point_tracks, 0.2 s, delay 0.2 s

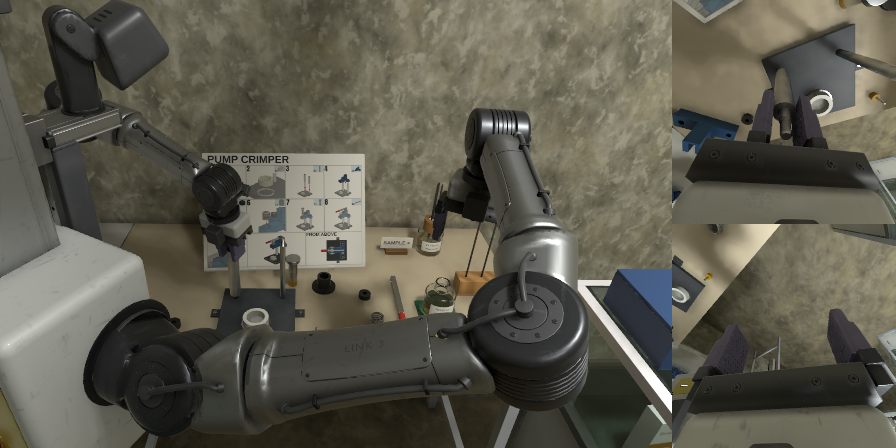R 216 22 760, -5 85 52, 90 27 -35, 94. L -230 58 1050, 2 76 65, 89 28 -35, 24. Base. Camera 763, 6 -85 -52
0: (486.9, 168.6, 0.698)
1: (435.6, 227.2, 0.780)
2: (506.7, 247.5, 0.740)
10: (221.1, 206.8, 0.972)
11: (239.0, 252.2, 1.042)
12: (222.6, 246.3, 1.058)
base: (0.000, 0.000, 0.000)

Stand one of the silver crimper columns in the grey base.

0: (486.8, 168.8, 0.698)
1: (435.5, 227.3, 0.781)
2: (506.7, 247.6, 0.741)
10: (221.6, 212.6, 0.979)
11: (234.9, 255.8, 1.053)
12: (227.4, 253.0, 1.060)
